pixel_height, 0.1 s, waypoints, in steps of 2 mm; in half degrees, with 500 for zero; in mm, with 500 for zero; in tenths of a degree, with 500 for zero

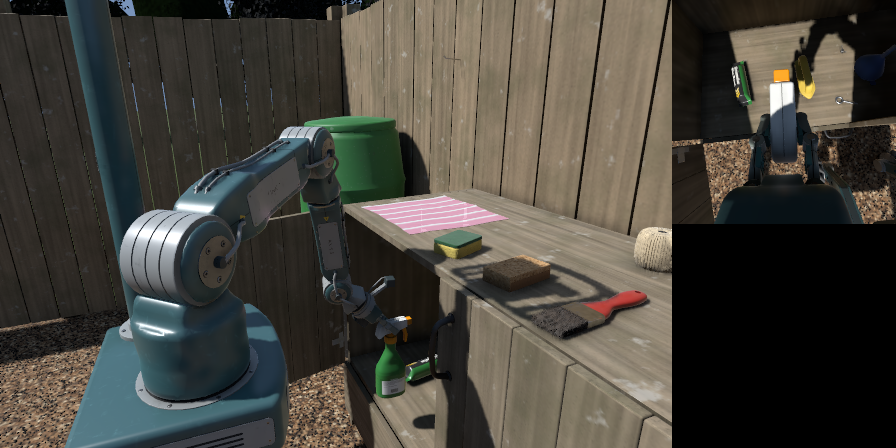R 123 592 981, 69 70 19, 26 0 -97, 24. Base. Camera 1205, -1 30 96, 100 4 0

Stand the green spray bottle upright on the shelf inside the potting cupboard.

R415329286500499500478 B500501500
